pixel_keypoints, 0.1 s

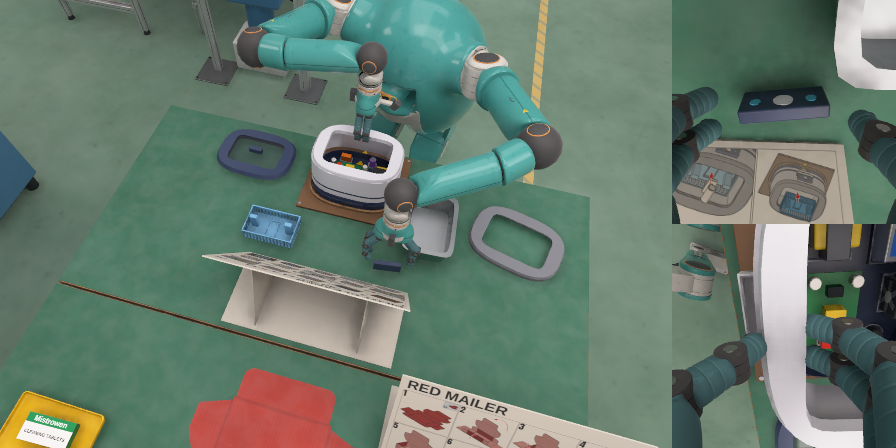R 78 -251 1271, -2 54 84, -27 81 -52, 21, tips 0 -19 144, 12 19 146, -12 19 146. L 132 80 1172, -2 60 80, 96 23 -15, 85, tips 0 52 146, 12 -50 147, -12 -50 147. Base. Camera 1100, 0 -52 -86

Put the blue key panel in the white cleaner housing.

R530310501529356498526366504t500530485i500472486m500472486 L557504500574555500530538500t500500500i500500500m500500500 B500500500
